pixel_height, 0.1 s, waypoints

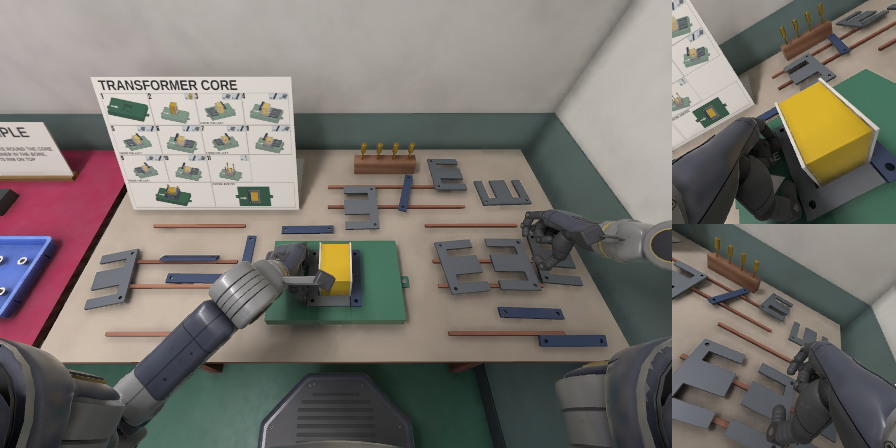R 397 513 296, -21 98 0, 1 0 100, 27, tips 16 18 107, 16 76 108, 6 44 74, -10 40 66, -22 39 60. L -64 565 253, 21 98 0, -1 0 -100, 28, tips 16 -17 106, 16 -77 107, 7 -44 74, -10 -40 66, -22 -39 60. Base. Head 0 55. Camera 592, 0 82 57, 100 0 0

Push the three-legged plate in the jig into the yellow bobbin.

R526247079500499499501t500500500i500500500m500500499r500500500l501500501 L306277027500500500501t500500500i500500500m500500500r500500500l500500500 B500500500 E500499
